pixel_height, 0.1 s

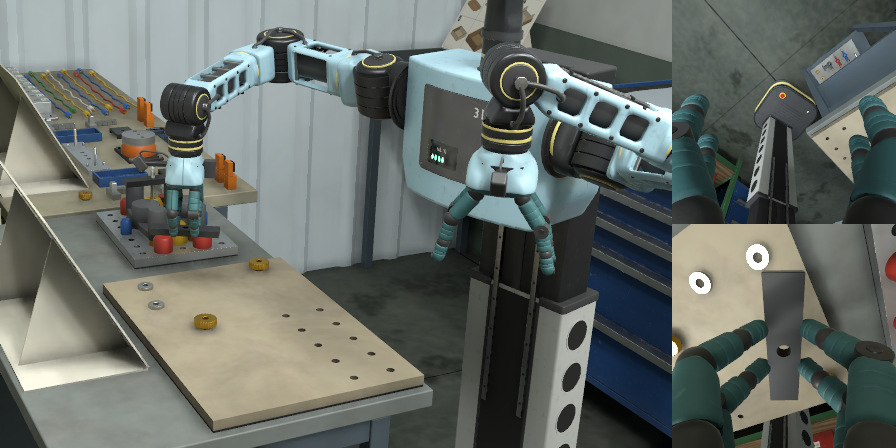R -234 701 1860, 0 100 -1, -2 1 100, 22, tips 18 -19 131, 19 19 131, -19 19 131, -19 -19 131. L 218 496 1273, 0 100 0, -98 0 21, 112, tips 19 66 131, 19 -66 131, -19 -66 131, -19 66 131. Base. Camera 831, 2 35 94, 100 -5 0

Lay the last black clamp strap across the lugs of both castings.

R180202144501476500485t500511496i500482492m500482493r500518493 L493251334 B500500500
